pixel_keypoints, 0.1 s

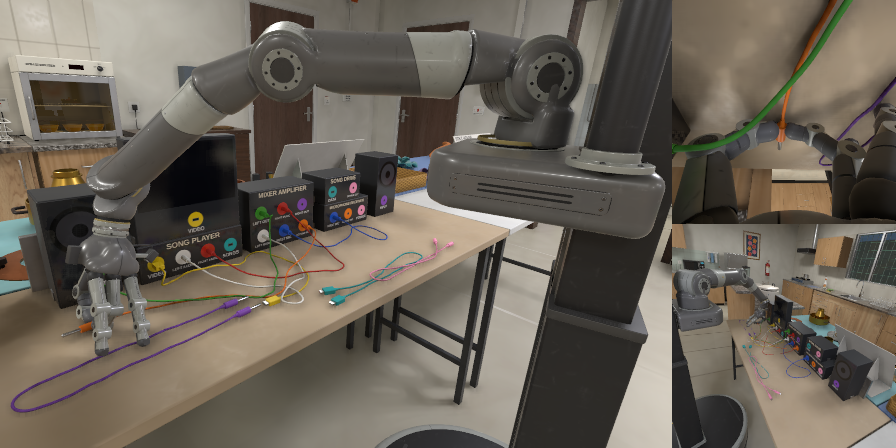R -458 193 715, -17 98 0, 82 15 -56, 6, tips 0 -18 158, 30 117 163, 0 11 160, -30 101 173. Base. Camera 437, 4 -95 -32

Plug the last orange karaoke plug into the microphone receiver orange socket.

R269547493255638491261642496t500521486i500492506m500468476r500494503 B500500500
